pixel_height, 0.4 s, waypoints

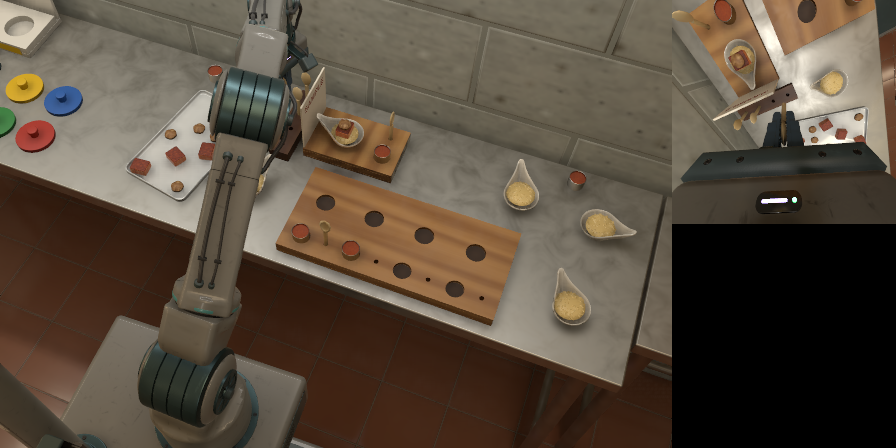R -118 1086 988, 1 100 1, -67 2 -74, 7. Base. Camera 1279, -1 85 53, 100 1 0

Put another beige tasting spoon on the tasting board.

R288125205500589501499 B500500500
